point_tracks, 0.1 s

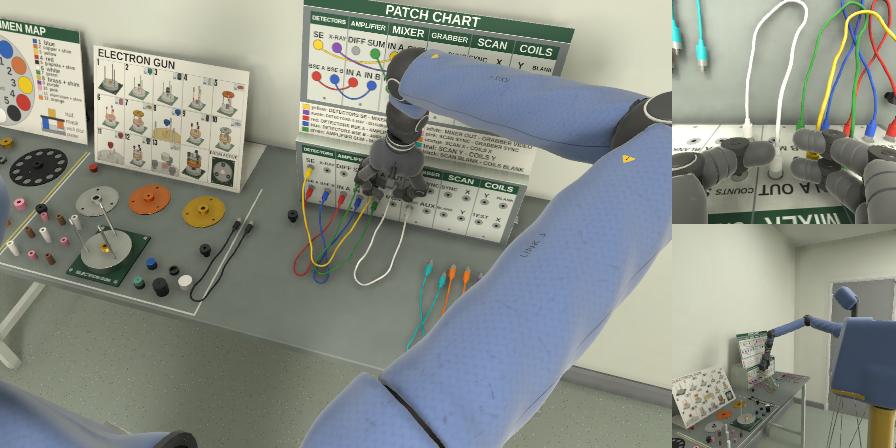R 116 -68 1204, -5 50 86, -95 -28 12, 15, tips 0 -20 158, 15 18 161, -15 17 160. Base. Camera 1843, 0 -66 -75
0: (395.1, 159.6, 1.101)
1: (395.0, 194.5, 1.202)
2: (379.8, 190.1, 1.206)
3: (0.000, -0.020, 0.158)
4: (0.015, 0.018, 0.161)
5: (-0.015, 0.017, 0.160)
base: (0.000, 0.000, 0.000)

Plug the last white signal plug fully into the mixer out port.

0: (395.9, 161.2, 1.093)
1: (395.1, 195.9, 1.195)
2: (380.9, 191.8, 1.198)
3: (0.000, -0.017, 0.159)
